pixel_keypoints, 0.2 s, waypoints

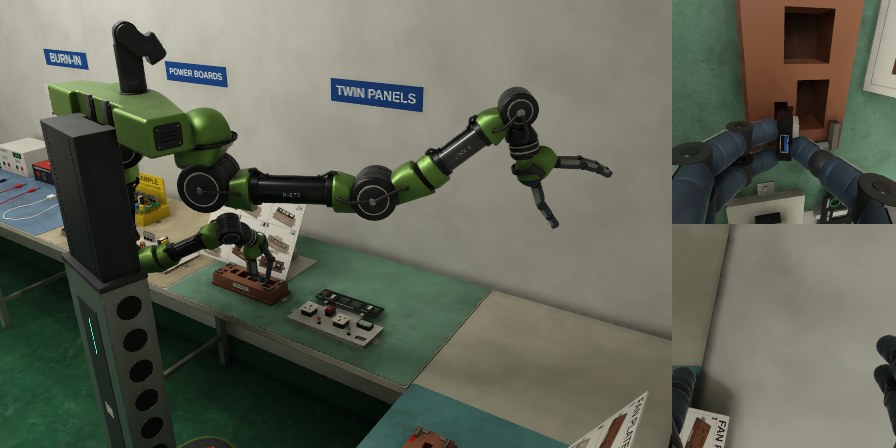R 509 -58 1244, 82 56 12, 56 -72 -41, 126, tips 0 -75 146, 12 73 146, -12 74 147. L -230 168 1910, 20 85 49, 62 -50 61, 7, tips 0 12 145, 12 -12 147, -12 -11 146. Base. Camera 1831, -2 -91 -41

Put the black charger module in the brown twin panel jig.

R695409500i500500500m500500500 L419530500430573498427578501t500492497i500509497m500506498 B500500500
